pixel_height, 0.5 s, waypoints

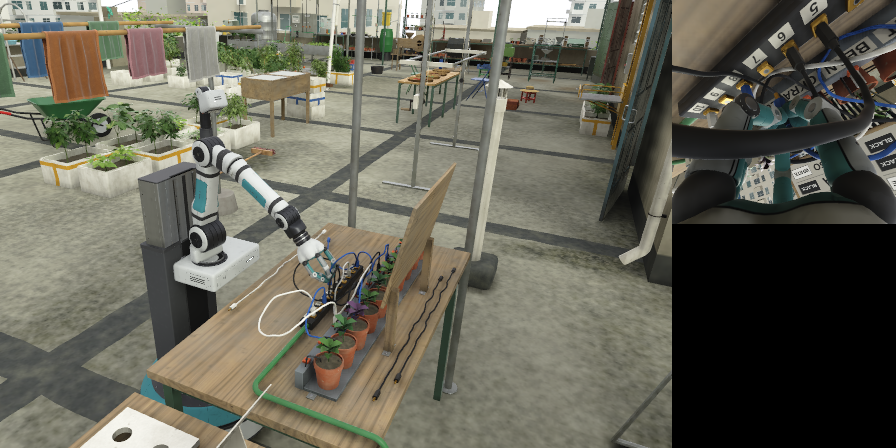R -4 868 1509, 57 78 -26, 71 -63 -33, 5, tips 0 -7 139, 10 -4 145, 10 8 143, -9 8 143, -9 -3 145. Base. Camera 983, 1 40 92, 100 -3 0

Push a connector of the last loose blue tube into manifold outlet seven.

R327281098500500500509t500513491i465512467m478476473r521476473l536512466 B500500500
